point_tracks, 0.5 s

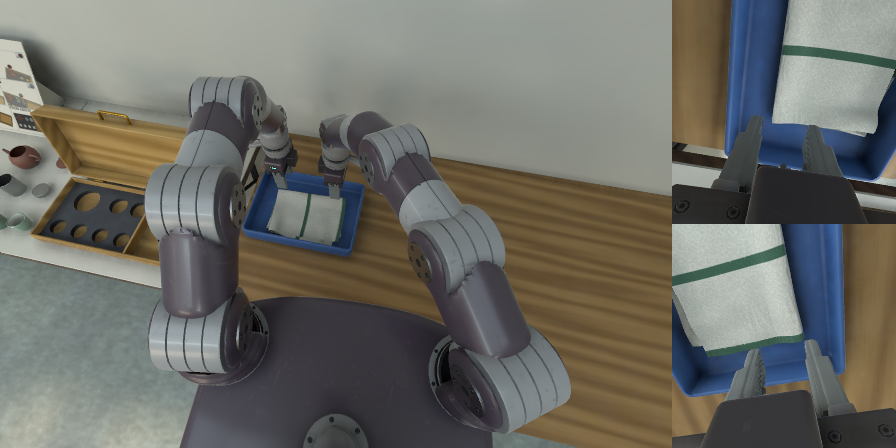R 2 -102 923, 0 46 89, 21 -87 45, 40. L -147 -134 936, 1 45 89, -20 87 -44, 40. Base. Head 8 62. Camera 878, 0 -47 -88
0: (335.7, 160.0, 0.817)
1: (333.6, 195.7, 0.910)
2: (337.9, 178.5, 0.937)
10: (276.6, 148.8, 0.829)
11: (280.7, 184.9, 0.922)
12: (286.4, 167.9, 0.949)
base: (0.000, 0.000, 0.000)
head: (0.141, 1.082)

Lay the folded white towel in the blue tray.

0: (335.8, 155.9, 0.800)
1: (333.7, 192.9, 0.892)
2: (338.1, 175.4, 0.919)
10: (275.4, 143.9, 0.812)
11: (279.6, 181.4, 0.906)
12: (285.5, 164.2, 0.932)
